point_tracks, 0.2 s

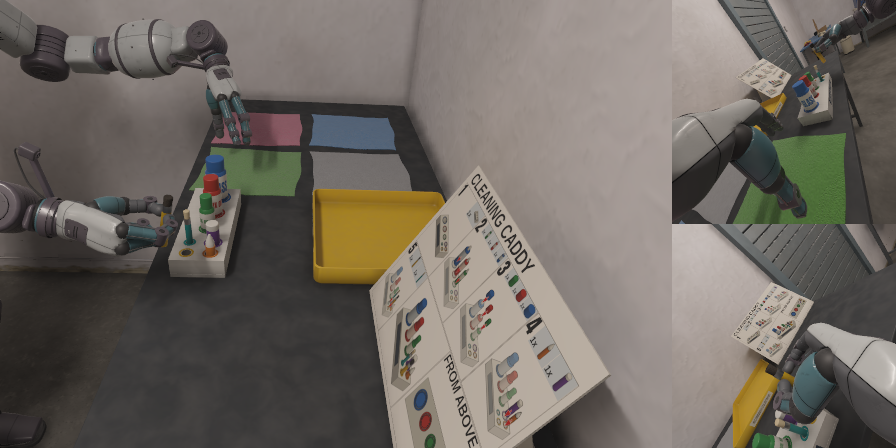R -277 -11 863, 77 -15 63, 59 56 -59, 3, tips 25 40 134, 27 71 135, 9 56 79. L -265 -221 1271, 9 94 34, -52 -25 82, 119, tips 21 14 152, 30 -130 154, 6 -130 154. Base. Camera 611, 6 -84 -54
0: (95.1, 227.2, 0.788)
1: (167.9, 212.7, 0.870)
2: (173.3, 220.2, 0.856)
3: (0.025, 0.040, 0.134)
4: (0.027, 0.071, 0.135)
5: (0.009, 0.056, 0.079)
10: (220.3, 84.3, 1.230)
11: (219.0, 131.2, 1.328)
12: (238.5, 137.1, 1.214)
13: (0.021, 0.014, 0.152)
14: (0.030, -0.130, 0.154)
15: (0.006, -0.130, 0.154)
base: (0.000, 0.000, 0.000)

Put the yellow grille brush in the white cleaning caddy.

0: (100.6, 228.9, 0.804)
1: (170.3, 207.4, 0.882)
2: (175.6, 213.3, 0.870)
3: (0.026, 0.045, 0.132)
4: (0.028, 0.067, 0.132)
5: (0.009, 0.056, 0.078)
10: (220.3, 84.3, 1.230)
11: (219.0, 131.2, 1.328)
12: (238.6, 137.1, 1.214)
